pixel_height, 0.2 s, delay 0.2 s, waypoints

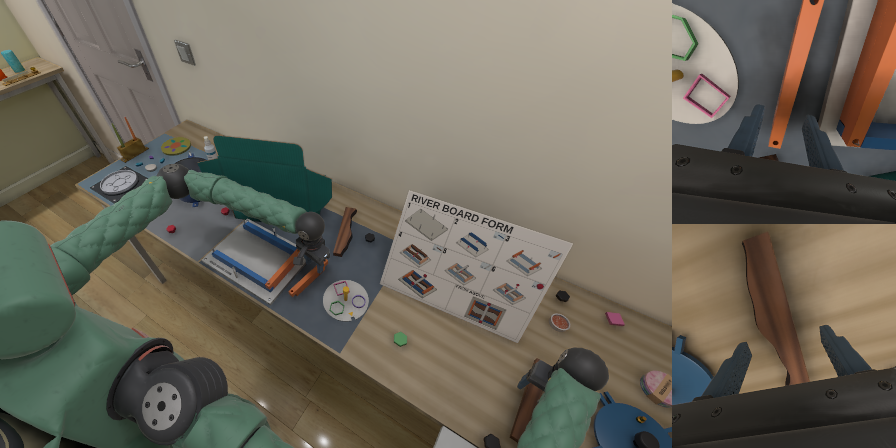R 526 959 243, 0 100 0, -78 0 63, 79. L -82 968 664, 0 100 1, -76 0 65, 45. Base. Camera 1039, -1 75 66, 100 1 0

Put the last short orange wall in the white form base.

R538395081500499500500 L311272034500500500460 B500499500
